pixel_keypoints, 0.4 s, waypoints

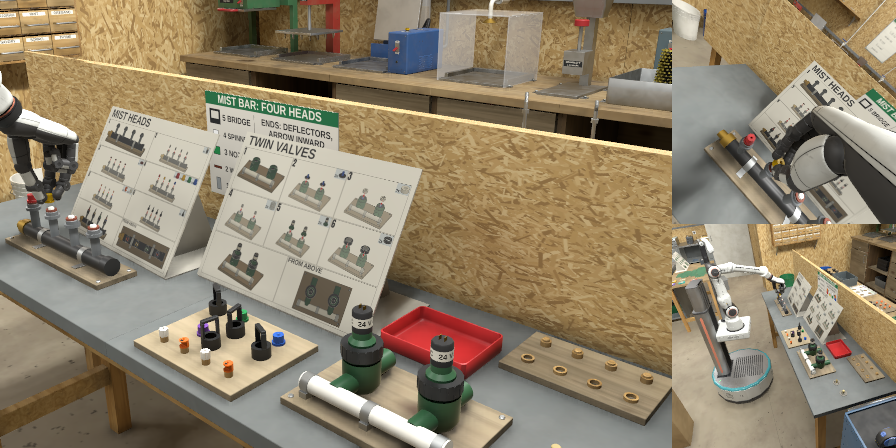R -595 -67 1452, 1 93 38, 43 -35 83, 6, tips 22 52 177, 35 79 178, 9 81 178, -15 59 84, -31 58 76. Base. Camera 581, 0 -94 -35

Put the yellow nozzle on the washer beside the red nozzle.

R202367499209453501216448497t501507498i499497499m500496499r500500500l501499500 B500500500
